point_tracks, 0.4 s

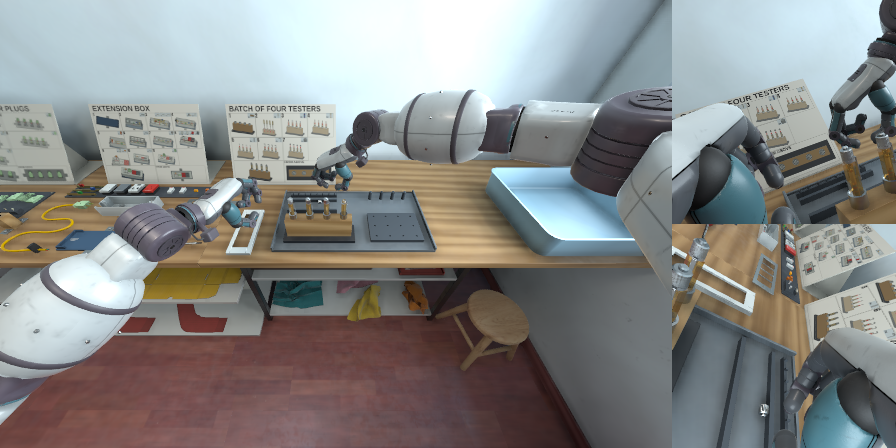R -13 -123 765, 3 62 78, -94 -24 23, 9, tips 24 37 133, 26 79 135, 8 55 93. L -217 -43 624, 39 25 89, -7 97 -24, 10, tips 24 -36 133, 26 -80 135, 9 -54 93. Base. Head 0 45. Camera 545, 0 -71 -71
0: (329.5, 157.0, 0.671)
1: (335.3, 187.8, 0.762)
2: (327.4, 186.0, 0.768)
3: (0.024, 0.037, 0.133)
4: (0.026, 0.079, 0.135)
5: (0.008, 0.055, 0.093)
10: (220.8, 191.7, 0.518)
11: (256.3, 212.9, 0.621)
12: (258.0, 202.6, 0.628)
13: (0.024, -0.036, 0.133)
14: (0.026, -0.080, 0.135)
15: (0.009, -0.054, 0.093)
base: (0.000, 0.000, 0.000)
head: (0.000, 0.786)

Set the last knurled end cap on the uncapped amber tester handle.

0: (318.8, 166.4, 0.713)
1: (324.7, 192.0, 0.813)
2: (316.7, 191.9, 0.812)
4: (0.026, 0.078, 0.136)
5: (0.008, 0.054, 0.093)
10: (220.5, 191.7, 0.518)
11: (256.1, 212.9, 0.621)
12: (257.8, 202.5, 0.628)
